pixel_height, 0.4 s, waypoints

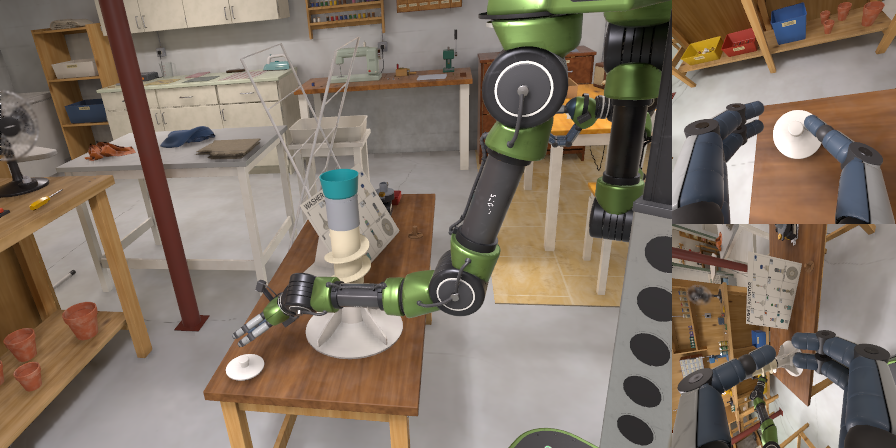R 535 414 1412, -74 56 37, 60 80 -1, 16, tips 0 -17 130, 12 16 131, -12 16 131. L -293 737 1048, -82 57 6, 26 28 92, 44, tips 0 31 145, 12 -30 146, -12 -30 146. Base. Camera 852, -4 41 91, 100 10 0

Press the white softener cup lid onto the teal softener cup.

R542134439500500500501t500500500i500500500m500500500 L246341083498507502501t500500500i500500500m500500501 B500500500
